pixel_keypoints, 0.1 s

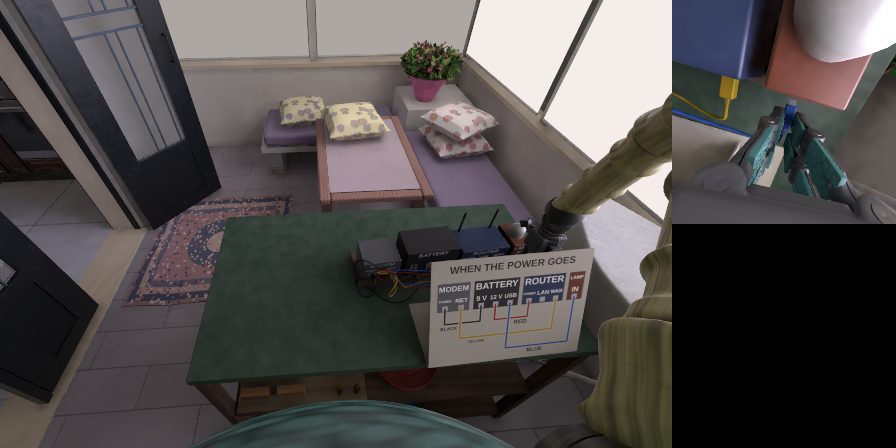R 610 129 978, 1 71 70, 99 -11 10, 12. Base. Head -12 45. Camera 851, 0 -71 -71

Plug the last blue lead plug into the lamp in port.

R706522501685560502691559501 B500500500
